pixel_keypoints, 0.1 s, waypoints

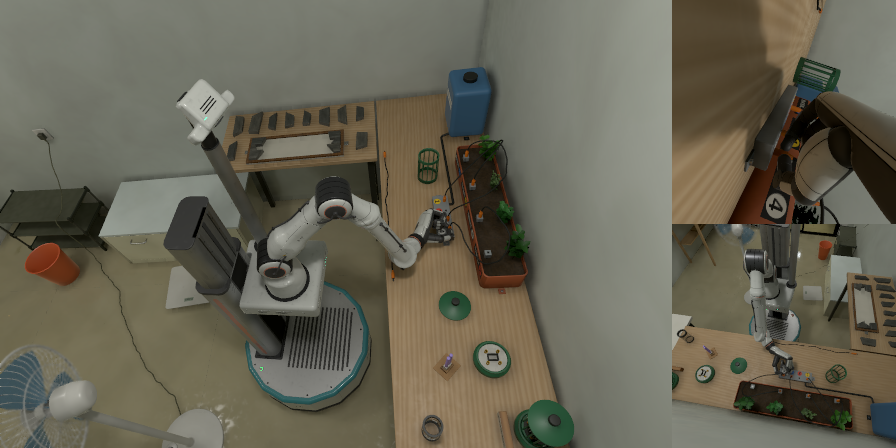R 454 15 1579, 96 1 28, -16 -80 58, 0, tips 22 52 154, 26 79 157, 9 64 89, -14 60 80, -31 59 73. Base. Camera 1402, -14 -56 -81

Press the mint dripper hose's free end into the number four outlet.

R586504499614507500613501500t500498500i500501500m500500500r500500500l501500500 B500500500
